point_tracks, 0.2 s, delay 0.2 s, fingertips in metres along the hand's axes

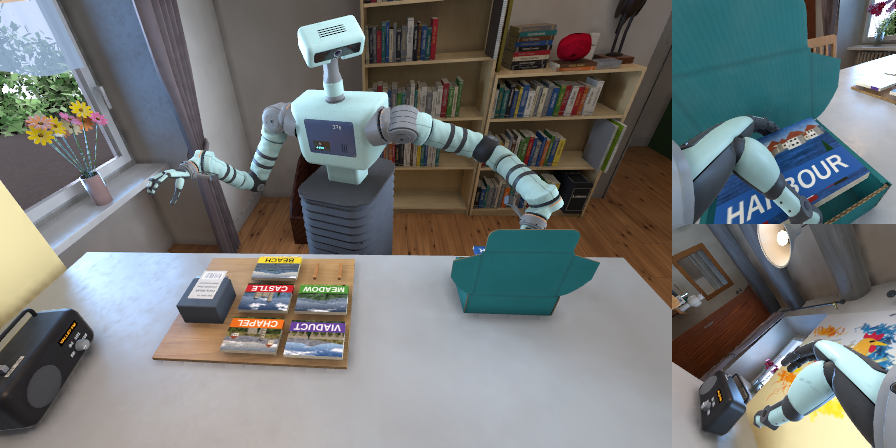R -536 -84 996, -30 92 -23, -33 -33 -89, 66, tips 13 0 105, 18 78 105, 3 79 105. L 464 102 900, -50 67 55, 11 -58 81, 81, tips 12 18 99, 18 -96 99, 4 -97 101. Base. Camera 1494, -8 -82 -57
0: (178.4, 161.7, 1.024)
1: (173.1, 201.1, 1.035)
2: (150.8, 190.0, 0.958)
3 thumb: (0.013, 0.000, 0.105)
4 index: (0.018, 0.078, 0.105)
5 middle: (0.003, 0.079, 0.105)
10: (536.6, 231.1, 0.835)
11: (495.3, 247.8, 0.941)
12: (506.3, 271.8, 0.860)
13 thumb: (0.012, 0.018, 0.099)
14 index: (0.018, -0.096, 0.099)
15 middle: (0.004, -0.097, 0.101)
base: (0.000, 0.000, 0.000)

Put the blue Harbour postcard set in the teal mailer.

0: (178.6, 161.9, 1.022)
1: (173.3, 201.4, 1.033)
2: (150.9, 190.3, 0.956)
5 middle: (0.004, 0.079, 0.105)
10: (537.2, 231.9, 0.834)
11: (495.7, 248.4, 0.941)
12: (506.8, 272.6, 0.859)
13 thumb: (0.013, 0.002, 0.104)
14 index: (0.017, -0.086, 0.103)
15 middle: (0.003, -0.090, 0.102)
